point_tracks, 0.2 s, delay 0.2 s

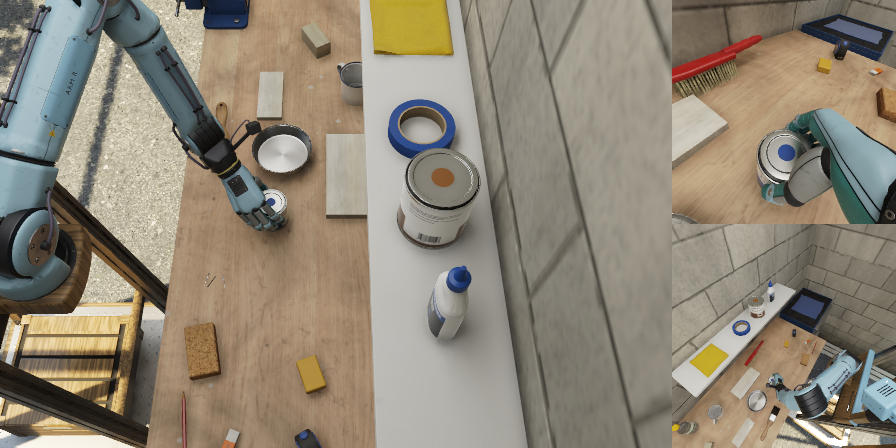R -147 -41 1415, 42 31 85, 33 82 -46, 64, tips 15 8 125, 21 86 125, 4 88 125, -12 84 122, -28 86 109. Camera 1263, 1 -49 -87
0: (243.3, 186.8, 1.312)
1: (266.6, 190.9, 1.434)
2: (276.9, 220.2, 1.395)
3: (0.015, 0.008, 0.125)
4: (0.021, 0.086, 0.125)
5: (0.004, 0.088, 0.125)
6: (-0.012, 0.084, 0.122)
7: (-0.028, 0.086, 0.109)

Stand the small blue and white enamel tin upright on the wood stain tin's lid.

0: (242.9, 183.9, 1.301)
1: (267.3, 190.9, 1.420)
2: (275.8, 215.0, 1.388)
3: (0.017, 0.039, 0.120)
4: (0.020, 0.066, 0.123)
5: (0.004, 0.077, 0.124)
6: (-0.012, 0.079, 0.121)
7: (-0.028, 0.083, 0.109)
